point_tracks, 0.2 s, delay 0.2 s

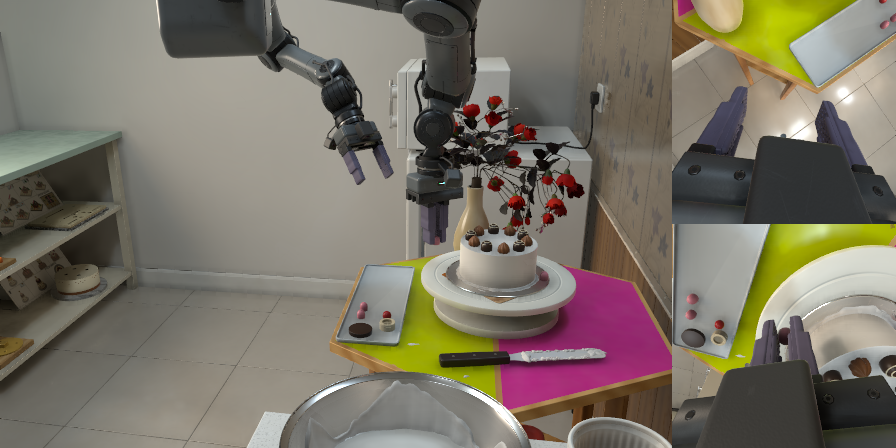R 186 22 1184, 4 95 30, 92 -15 35, 13. L 86 -112 1421, 38 90 -22, -82 21 -53, 70. Base. Camera 553, -3 -94 -33
0: (433.6, 172.9, 1.148)
1: (425.7, 236.2, 1.178)
2: (441.0, 233.4, 1.190)
10: (352.5, 127.9, 1.448)
11: (356.7, 177.1, 1.397)
12: (388.2, 170.2, 1.445)
base: (0.000, 0.000, 0.000)

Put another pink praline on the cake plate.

0: (456.1, 171.7, 1.168)
1: (449.8, 234.3, 1.196)
2: (461.5, 230.9, 1.211)
10: (352.7, 127.8, 1.448)
11: (356.8, 176.9, 1.397)
12: (388.3, 170.1, 1.445)
